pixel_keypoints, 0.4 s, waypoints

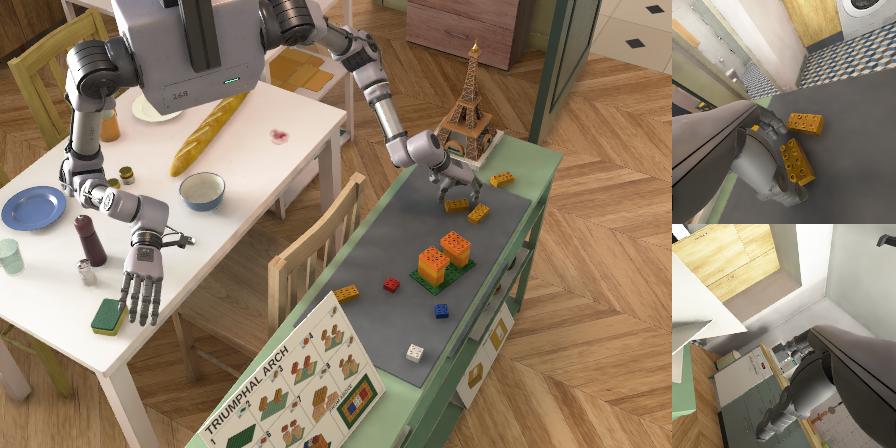R -393 185 1569, -16 99 5, 31 10 -95, 96, tips 15 -12 123, 26 105 124, 5 106 125, -16 106 122, -40 102 103. L 347 -73 2155, 3 69 72, -99 12 -8, 79, tips 15 0 124, 25 -94 125, 5 -94 125, -11 -40 66, -27 -38 59. Base. Camera 2356, -3 -69 -72

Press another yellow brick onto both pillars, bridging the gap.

R319547500 L624415501604465501636459501t500498500i500503500m500502500r500500500l500500499 B500500500
